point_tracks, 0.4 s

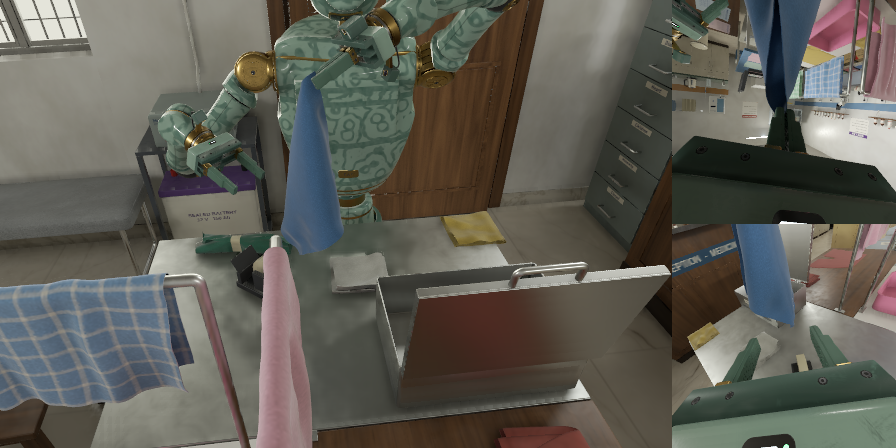R -190 -93 972, 75 61 -24, -59 46 -67, 70. L -29 -237 757, -76 64 -14, 48 39 -79, 2. Base. Camera 769, -3 -81 -59
0: (205.8, 146.6, 1.001)
1: (259.6, 171.0, 1.002)
2: (229.0, 187.8, 0.942)
10: (371.9, 36.5, 0.774)
11: (320.4, 79.8, 0.748)
12: (314.5, 77.9, 0.765)
base: (0.000, 0.000, 0.000)

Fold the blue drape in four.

0: (227.9, 149.6, 1.022)
1: (276.1, 175.1, 0.995)
2: (240.4, 188.7, 0.944)
10: (370.4, 38.8, 0.756)
11: (318.3, 83.0, 0.728)
12: (311.8, 81.1, 0.746)
